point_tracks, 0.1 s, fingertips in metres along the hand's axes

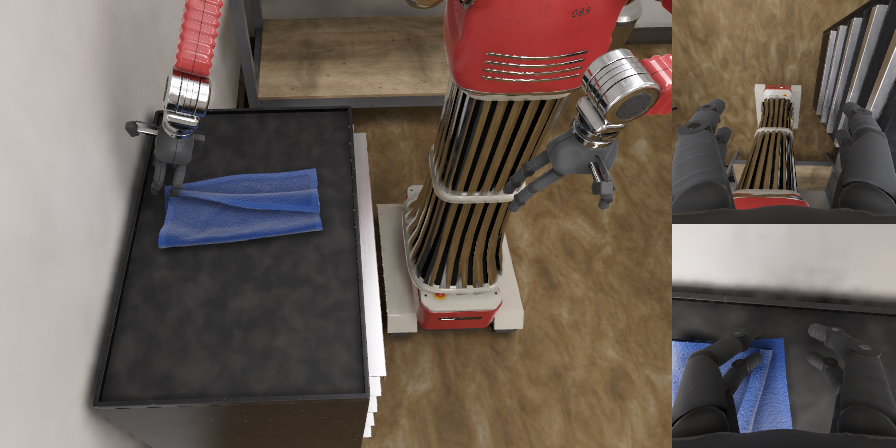R -355 -99 1109, -40 55 74, -13 -83 54, 55, tips 18 -35 147, 18 35 147, -18 36 146, -18 -36 146. L 367 -48 887, 0 55 84, -100 3 -1, 126, tips 18 74 147, 18 -74 147, -18 -74 147, -18 74 147. Camera 908, 0 -55 -84
0: (174.5, 137.1, 1.020)
1: (163.6, 189.7, 1.089)
2: (165.1, 161.6, 1.129)
3 thumb: (0.018, -0.035, 0.147)
4 index: (0.018, 0.035, 0.147)
5 middle: (-0.018, 0.036, 0.146)
6 ring: (-0.018, -0.036, 0.146)
10: (583.7, 146.1, 0.786)
11: (512.2, 195.5, 0.886)
12: (599.6, 193.1, 0.888)
13 thumb: (0.018, 0.074, 0.147)
14 index: (0.018, -0.074, 0.147)
15 middle: (-0.018, -0.074, 0.147)
16 ring: (-0.018, 0.074, 0.147)

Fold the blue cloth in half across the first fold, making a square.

0: (174.8, 129.4, 1.026)
1: (163.9, 182.4, 1.094)
2: (165.5, 154.4, 1.135)
3 thumb: (0.018, -0.036, 0.146)
4 index: (0.018, 0.036, 0.147)
5 middle: (-0.018, 0.037, 0.146)
10: (583.8, 146.1, 0.786)
11: (512.2, 195.6, 0.886)
12: (599.6, 193.2, 0.888)
